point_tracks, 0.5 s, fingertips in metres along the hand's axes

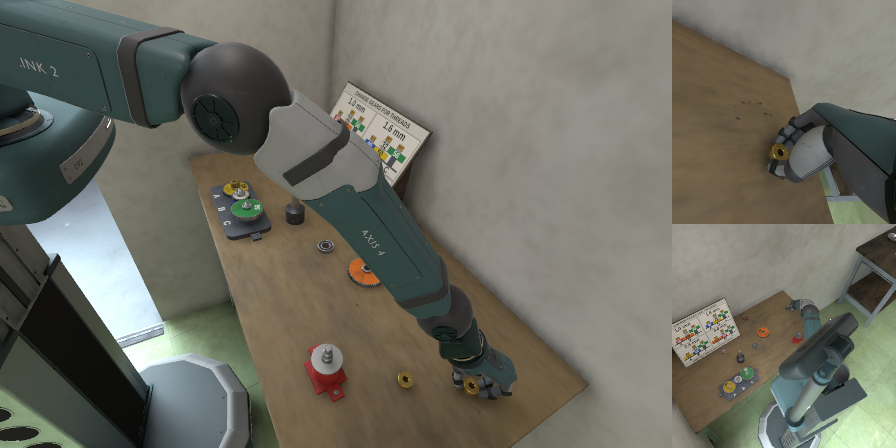R 242 288 557, -8 77 64, 98 18 -10, 22, tips 15 27 124, 24 64 125, 7 64 125. Base. Camera 571, 8 -77 -64
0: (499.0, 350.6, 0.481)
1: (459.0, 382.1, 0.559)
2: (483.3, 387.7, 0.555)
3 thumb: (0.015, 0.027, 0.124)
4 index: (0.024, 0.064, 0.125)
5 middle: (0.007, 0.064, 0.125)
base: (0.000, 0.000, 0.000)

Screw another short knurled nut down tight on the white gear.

0: (494.7, 343.1, 0.481)
1: (459.6, 376.6, 0.559)
2: (475.2, 380.0, 0.556)
3 thumb: (0.015, 0.035, 0.123)
4 index: (0.023, 0.059, 0.124)
5 middle: (0.007, 0.060, 0.124)
